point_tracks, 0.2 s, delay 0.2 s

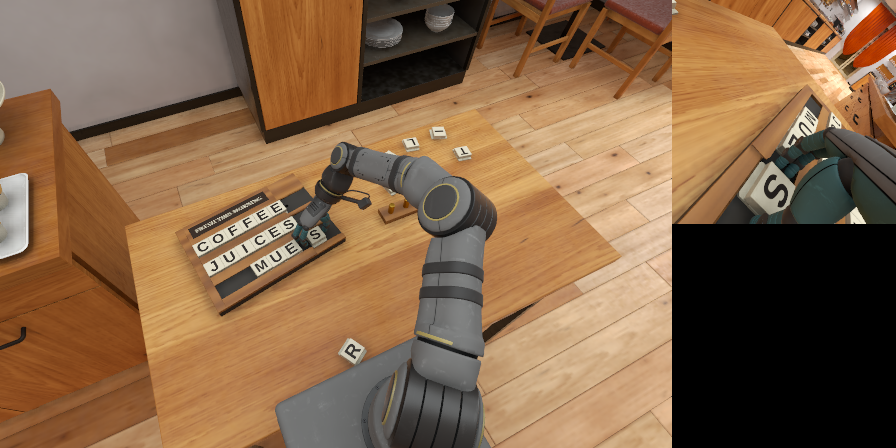R -53 26 892, -1 55 84, -82 48 -32, 48, tips 13 9 105, 20 69 105, 6 70 105. Base. Camera 794, 0 -55 -84
0: (310.7, 204.9, 0.792)
1: (324.7, 227.1, 0.903)
2: (301.4, 240.7, 0.882)
3: (0.013, 0.009, 0.105)
4: (0.020, 0.069, 0.105)
5: (0.006, 0.070, 0.105)
base: (0.000, 0.000, 0.000)

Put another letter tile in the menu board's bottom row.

0: (314.9, 194.5, 0.784)
1: (328.8, 217.3, 0.896)
2: (303.8, 230.2, 0.876)
3: (0.013, 0.008, 0.105)
5: (0.006, 0.071, 0.105)
